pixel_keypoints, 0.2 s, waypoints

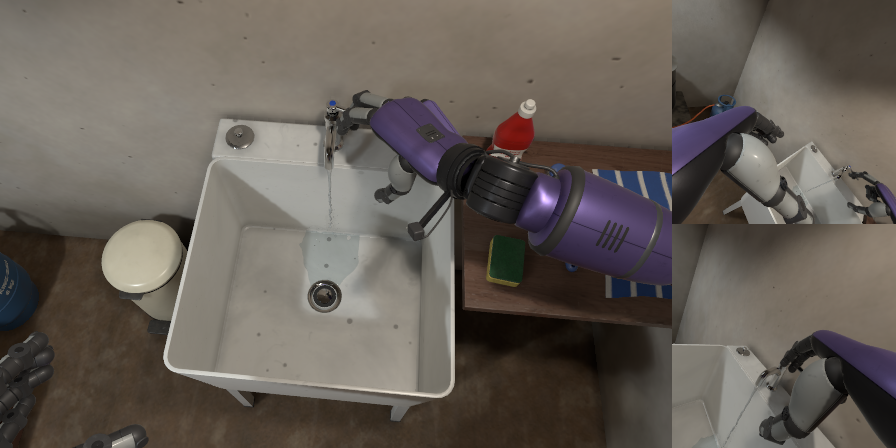R 61 -131 1050, -34 16 93, -43 -90 -1, 128, tips 27 5 217, 41 159 219, 11 159 220, -17 70 116, -38 69 104. L -319 207 636, 60 -42 68, 80 40 -45, 168, tips 26 18 216, 37 -182 218, 7 -183 219, -22 -184 213, -49 -181 180. Camera 1319, -1 -43 -90

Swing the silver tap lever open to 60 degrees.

R555373502546452501513350502i500500500m498502500r500500500l500500500 L141855500
